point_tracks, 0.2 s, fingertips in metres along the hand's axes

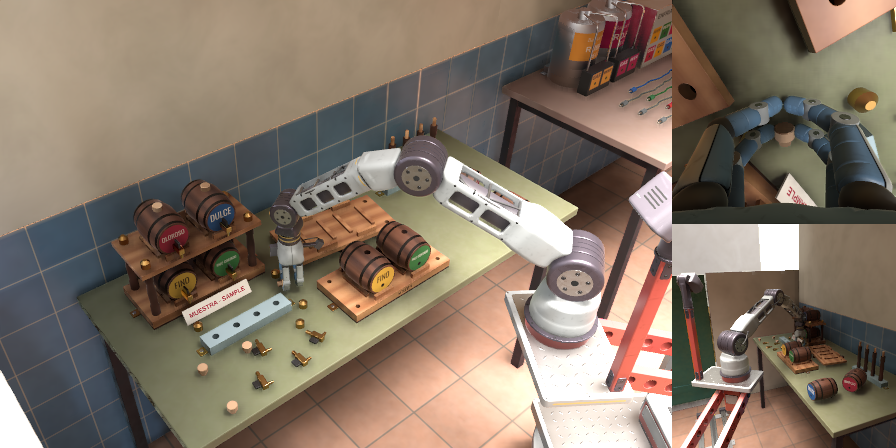R -122 156 1894, -1 78 63, 20 62 -76, 1, tips 18 -9 144, 18 8 143, -18 18 146, -18 -17 146. Base. Camera 1329, 0 -78 -63
0: (288.9, 246.6, 1.819)
1: (289.9, 277.1, 1.902)
2: (291.0, 282.2, 1.886)
3 thumb: (0.018, -0.009, 0.144)
4 index: (0.018, 0.008, 0.143)
5 middle: (-0.018, 0.018, 0.146)
6 ring: (-0.018, -0.017, 0.146)
base: (0.000, 0.000, 0.000)

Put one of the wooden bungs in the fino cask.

0: (288.9, 246.6, 1.819)
1: (289.9, 277.2, 1.902)
2: (291.0, 282.1, 1.886)
3 thumb: (0.018, -0.008, 0.142)
4 index: (0.018, 0.005, 0.142)
5 middle: (-0.018, 0.005, 0.141)
6 ring: (-0.018, -0.004, 0.141)
